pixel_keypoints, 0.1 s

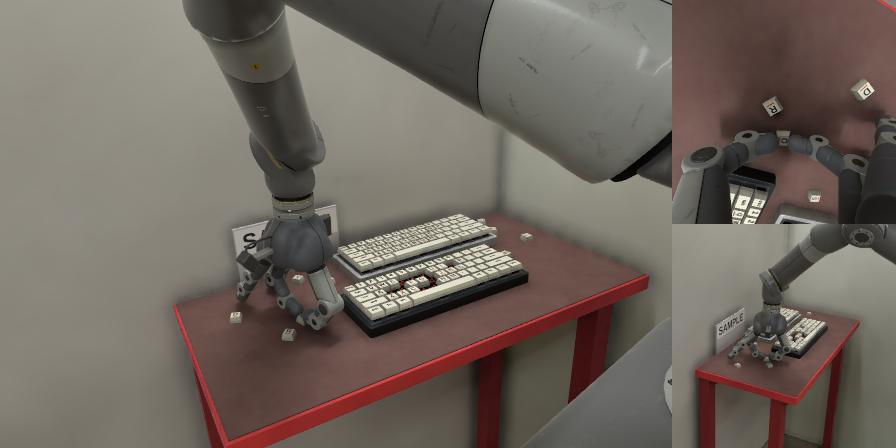R -51 145 803, 5 91 41, -70 -26 66, 9, tips 0 -18 158, 30 119 162, 0 14 160, -30 116 164. Camera 443, -8 -92 -38

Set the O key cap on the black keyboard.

R460533500471640504462632496t500502499i500495503m500497498r500501498
